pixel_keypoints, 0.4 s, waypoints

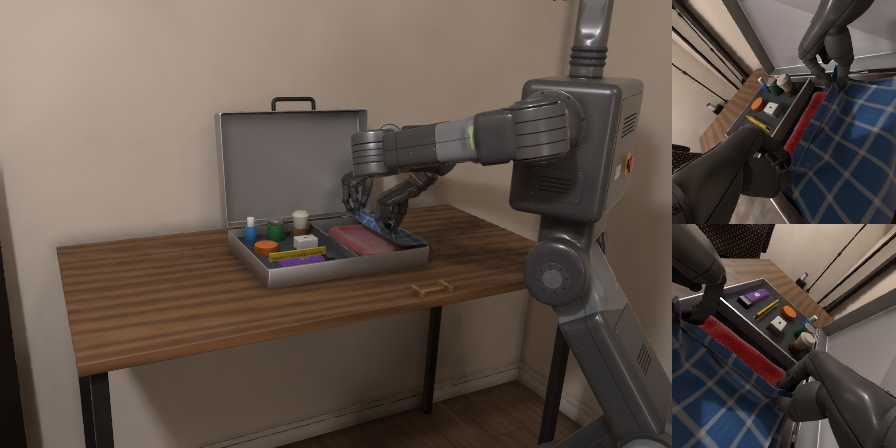R 59 -39 1695, -4 95 30, -86 12 -49, 0, tips 14 38 125, 24 49 125, 7 53 126, -10 43 56, -22 42 51. L 140 14 1542, -4 95 30, 100 5 -4, 0, tips 15 -40 125, 23 -54 125, 7 -53 125, -10 -43 56, -22 -42 51. Base. Camera 560, 4 -95 -30

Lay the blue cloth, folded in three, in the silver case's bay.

R507424491510486492501488490t502521492i497491496m499490495r499500500l500500500 L541448490542518490535517490t502483494i499506498m499508496r500500500l501501501 B500500500
